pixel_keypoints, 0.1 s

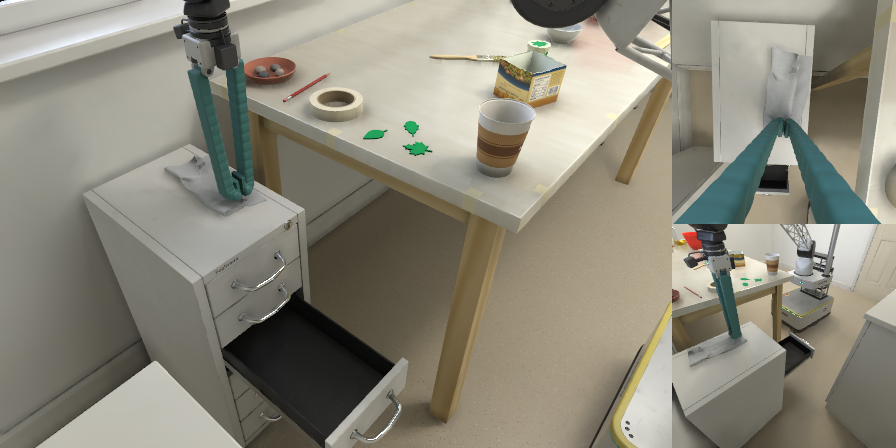R -205 -80 1018, 1 77 64, 72 -45 53, 0. Camera 1248, -1 -77 -64

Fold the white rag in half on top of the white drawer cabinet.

R392363502398442504404438500
